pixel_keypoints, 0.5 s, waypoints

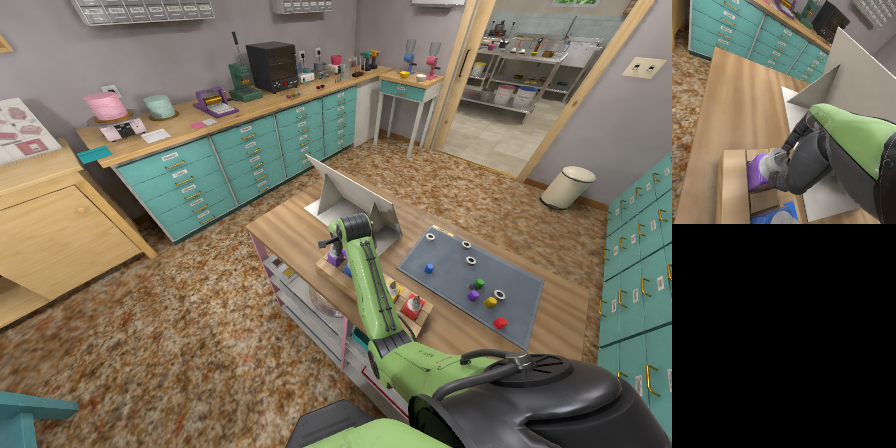R 2 78 747, 0 70 72, -27 -69 67, 17, tips 17 24 124, 15 68 125, 7 44 70, -11 42 62. Base. Head -17 46. Camera 709, 0 -70 -72

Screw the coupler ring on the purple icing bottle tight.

R500496500501538505498529495t481504500i519497500m500500500r500500500 B500500500
